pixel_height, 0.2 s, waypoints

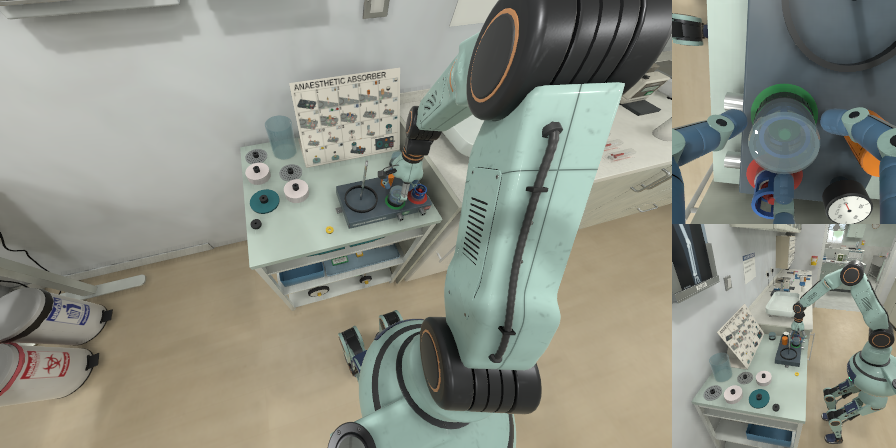R 211 585 482, 0 100 0, 11 0 99, 65, tips 0 -41 146, 35 20 147, -35 20 147. Base. Head -20 59. Camera 681, 0 86 52, 100 0 0

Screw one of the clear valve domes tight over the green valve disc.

R398190096500446500501t500500500i499500500m500500500
